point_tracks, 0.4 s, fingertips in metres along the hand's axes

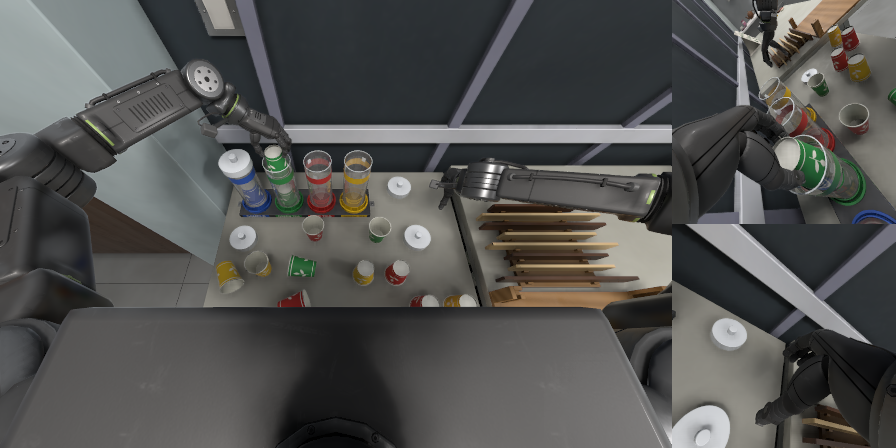R 302 -86 631, 0 45 89, 30 -85 43, 74, tips 13 -4 105, 17 83 105, 3 83 105, -11 84 102, -23 83 88. L -165 -186 588, 0 45 89, -100 5 -3, 43, tips 12 -11 105, 18 -67 106, 3 -68 105, -10 -62 102, -23 -63 92. Base. Head 0 63. Camera 648, 0 -45 -89
0: (463.7, 162.9, 0.525)
1: (440.5, 206.1, 0.611)
2: (443.6, 179.6, 0.652)
3 thumb: (0.013, -0.004, 0.105)
4 index: (0.017, 0.083, 0.105)
5 middle: (0.003, 0.083, 0.105)
6 ring: (-0.011, 0.084, 0.102)
7 little: (-0.023, 0.083, 0.088)
10: (258.4, 111.2, 0.481)
11: (260.1, 152.7, 0.587)
12: (284.3, 151.8, 0.589)
13 thumb: (0.012, -0.011, 0.105)
14 index: (0.018, -0.067, 0.106)
15 middle: (0.003, -0.068, 0.105)
16 ring: (-0.010, -0.062, 0.102)
17 little: (-0.023, -0.063, 0.092)
base: (0.000, 0.000, 0.000)
head: (-0.001, 1.100)

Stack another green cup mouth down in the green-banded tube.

0: (463.8, 162.9, 0.525)
1: (440.6, 206.2, 0.611)
2: (443.7, 179.6, 0.652)
3 thumb: (0.013, -0.005, 0.105)
7 little: (-0.023, 0.083, 0.089)
10: (260.7, 117.5, 0.495)
11: (260.4, 156.9, 0.601)
12: (287.2, 155.9, 0.603)
13 thumb: (0.012, -0.006, 0.105)
14 index: (0.018, -0.073, 0.106)
15 middle: (0.003, -0.074, 0.105)
16 ring: (-0.010, -0.068, 0.102)
17 little: (-0.023, -0.070, 0.092)
head: (-0.001, 1.098)
